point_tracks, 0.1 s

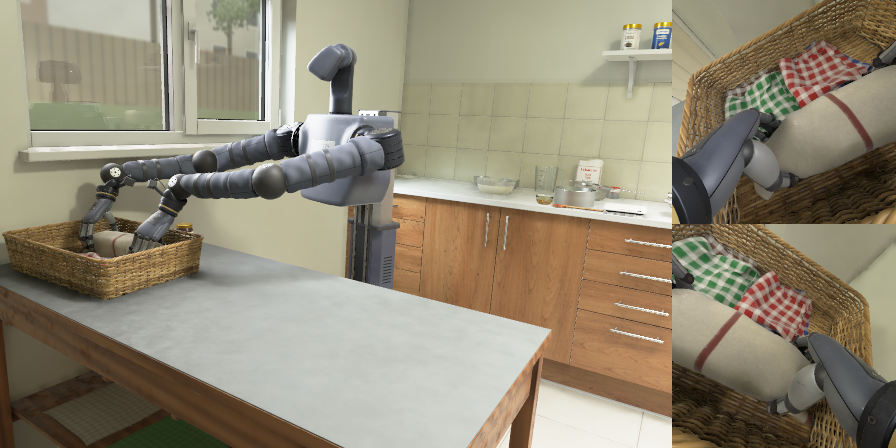R -717 59 1585, 20 95 25, -51 32 -80, 78, tips 11 1 125, 19 96 124, 4 91 125, -12 87 121, -27 89 109. L -549 89 1485, -18 87 46, 52 -32 79, 60, tips 10 -9 124, 20 -87 125, 4 -81 125, -12 -78 122, -27 -80 109. Base. Camera 463, 4 -98 -21
0: (92.6, 205.2, 1.555)
1: (118.1, 236.8, 1.624)
2: (90.7, 247.6, 1.546)
3: (0.011, 0.001, 0.125)
4: (0.019, 0.096, 0.124)
5: (0.004, 0.091, 0.125)
6: (-0.012, 0.087, 0.121)
7: (-0.027, 0.089, 0.109)
10: (147.2, 217.4, 1.430)
11: (157.9, 248.4, 1.517)
12: (135.5, 258.4, 1.454)
13: (0.010, -0.009, 0.124)
14: (0.020, -0.087, 0.125)
15: (0.004, -0.081, 0.125)
16: (-0.012, -0.078, 0.122)
17: (-0.027, -0.080, 0.109)
base: (0.000, 0.000, 0.000)

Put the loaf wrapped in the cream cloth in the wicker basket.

0: (93.8, 206.0, 1.556)
1: (117.4, 238.1, 1.620)
2: (94.5, 247.5, 1.554)
3: (0.015, 0.014, 0.126)
4: (0.021, 0.084, 0.126)
5: (0.005, 0.089, 0.125)
7: (-0.027, 0.088, 0.109)
10: (147.8, 217.6, 1.434)
11: (156.2, 249.5, 1.515)
12: (138.0, 257.5, 1.463)
13: (0.015, -0.015, 0.124)
14: (0.021, -0.082, 0.125)
16: (-0.013, -0.078, 0.122)
